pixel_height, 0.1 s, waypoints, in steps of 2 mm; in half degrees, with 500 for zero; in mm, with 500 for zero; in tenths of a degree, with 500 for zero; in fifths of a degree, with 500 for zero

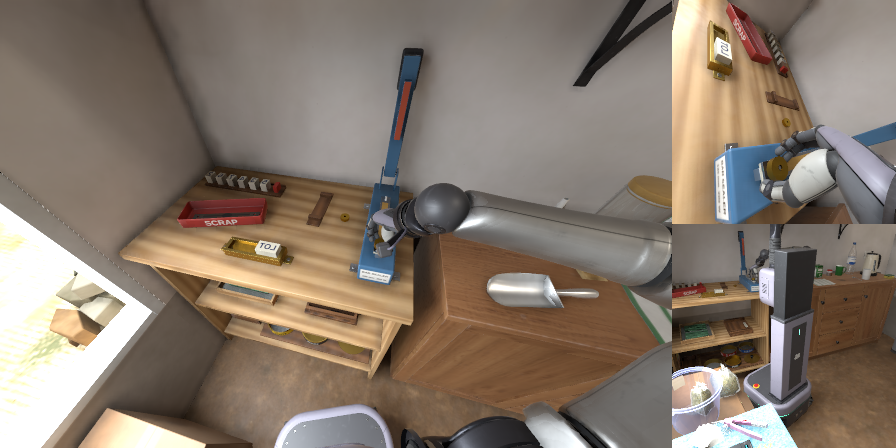R 96 386 314, 0 100 -2, -40 2 92, 33, tips 13 16 104, 20 62 105, 5 62 105, -8 33 55. Base. Head -7 46. Camera 1282, 0 72 70, 100 0 0

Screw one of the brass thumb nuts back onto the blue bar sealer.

R379243447501433501499t500502500i500498500m500498500r500500500 B500500500 E499500
